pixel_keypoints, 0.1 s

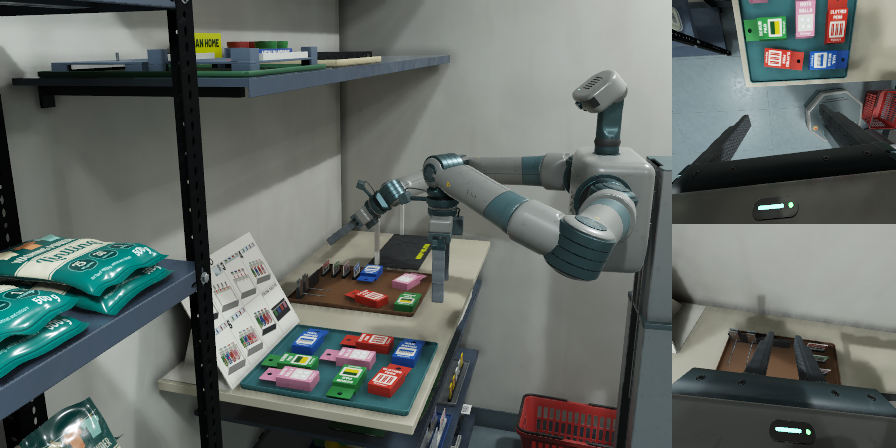R -7 47 2165, -72 56 42, 33 -25 91, 38. L 232 136 1467, 2 96 26, 24 -26 94, 128. Base. Camera 788, -2 -96 -26

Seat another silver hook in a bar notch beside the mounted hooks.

R509514484479549484485540484 L604513500605573500600608500 B500500500
